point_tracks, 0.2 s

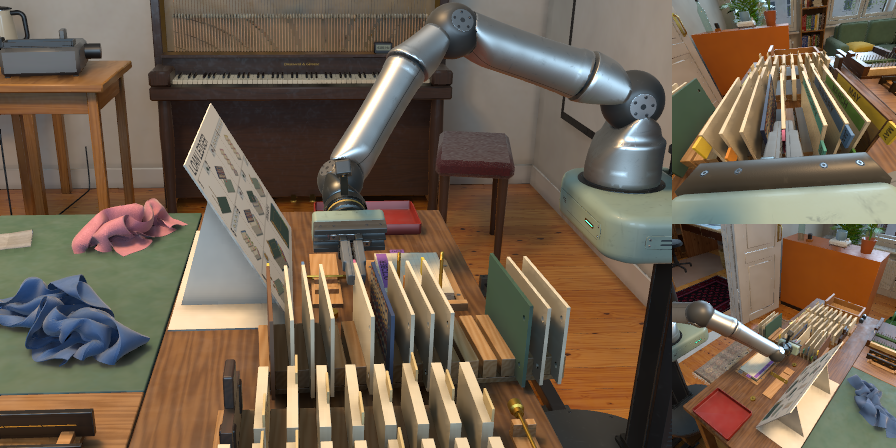R 29 73 1126, 10 66 -75, -99 3 -10, 4. Base. Camera 575, 1 -94 -35
0: (346.2, 219.5, 1.216)
1: (363.2, 273.1, 1.127)
2: (346.7, 273.7, 1.125)
base: (0.000, 0.000, 0.000)

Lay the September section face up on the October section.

0: (346.3, 214.6, 1.214)
1: (362.1, 267.9, 1.125)
2: (348.1, 268.4, 1.123)
